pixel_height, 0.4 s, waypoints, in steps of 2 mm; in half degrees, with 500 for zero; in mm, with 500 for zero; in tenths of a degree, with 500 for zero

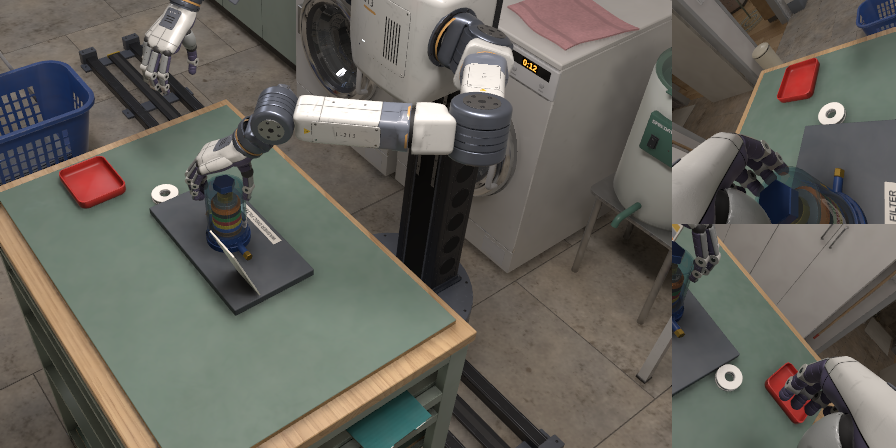R -285 906 1335, 0 100 0, -56 0 -83, 67, tips 15 6 124, 21 88 125, 4 88 125, -12 89 122, -28 91 109. L -169 963 1071, 1 100 0, 97 -1 -25, 66, tips 15 -8 125, 21 -89 126, 4 -88 125, -13 -83 121, -28 -85 109. Base. Camera 2024, 2 70 72, 100 -3 0

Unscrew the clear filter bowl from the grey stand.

R177077559500500500501t500499500i500501500m500500500r500500500l500500500 L224188531500423501486t501478498i499515500m500509499r500501500l500500500 B500500500
